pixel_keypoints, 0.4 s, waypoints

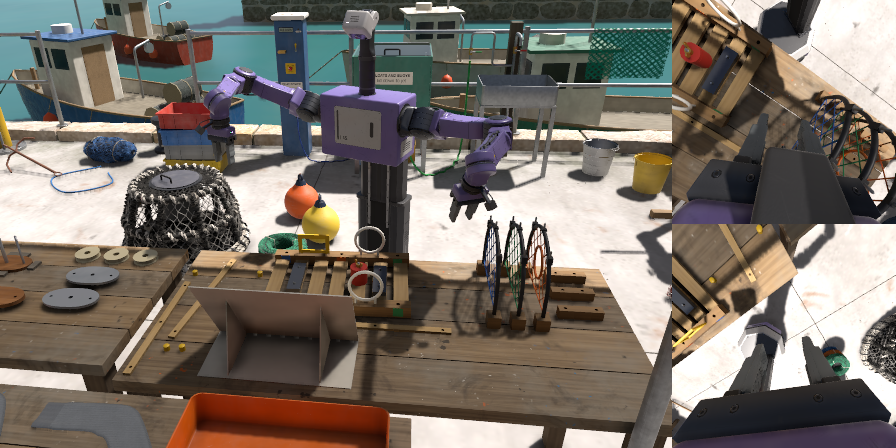R -404 -236 1960, 3 89 46, -86 -22 47, 50. L 380 -26 1640, -8 65 75, 96 -15 24, 44. Base. Camera 1033, -2 -89 -46

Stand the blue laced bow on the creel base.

R385354500 L668450450671486453649486467
